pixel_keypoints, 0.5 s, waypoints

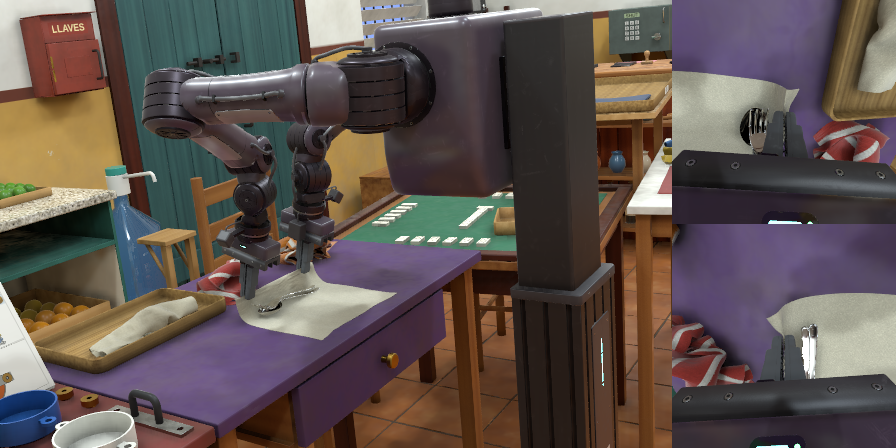R -70 91 1707, -10 92 38, 81 30 -51, 2. L -175 134 1571, -11 92 38, -81 -31 50, 2. Base. Camera 1341, -11 -96 -24

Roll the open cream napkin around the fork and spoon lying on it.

R496491477475553487485564487 L442524475420591485430603485 B500500500
